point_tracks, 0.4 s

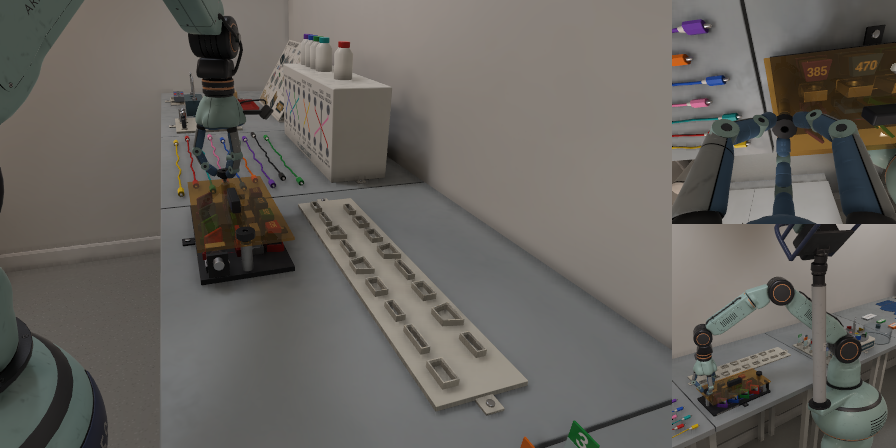R -229 -114 921, -3 90 43, -29 40 -87, 24, tips 0 -18 146, 17 11 146, -19 10 146. Base. Camera 393, 3 -90 -43
0: (219.3, 108.9, 0.869)
1: (229.3, 164.7, 0.940)
2: (218.5, 171.1, 0.902)
3: (0.000, -0.018, 0.146)
4: (0.017, 0.011, 0.146)
5: (-0.019, 0.010, 0.146)
base: (0.000, 0.000, 0.000)

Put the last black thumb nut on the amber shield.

0: (219.5, 111.6, 0.872)
1: (227.7, 168.1, 0.936)
2: (220.7, 172.3, 0.911)
3: (0.000, -0.007, 0.140)
4: (0.002, 0.003, 0.138)
5: (-0.004, 0.003, 0.138)
